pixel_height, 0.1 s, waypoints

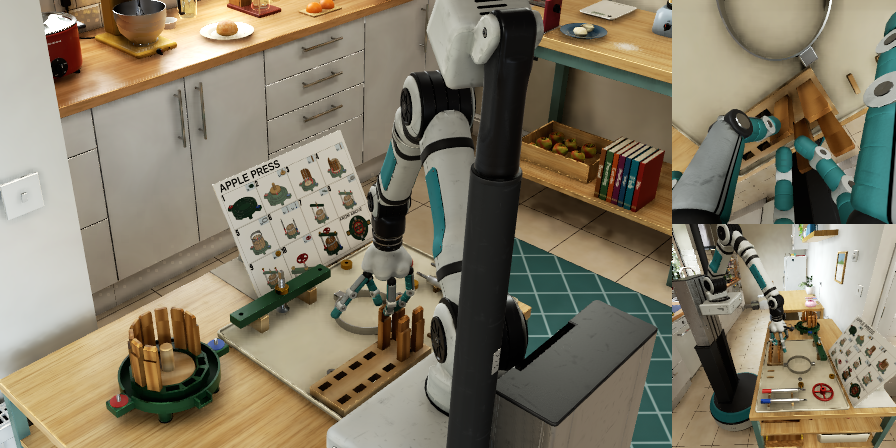R 103 1111 1501, 0 100 -1, 71 0 -70, 22, tips 0 -19 147, 113 -37 129, 11 16 147, -11 15 146, -113 -36 129. Base. Camera 1251, 0 52 85, 100 0 0

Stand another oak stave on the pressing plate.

R384309124501500500501t500499500i501500500m501501500r500500500l499500499 B500500500
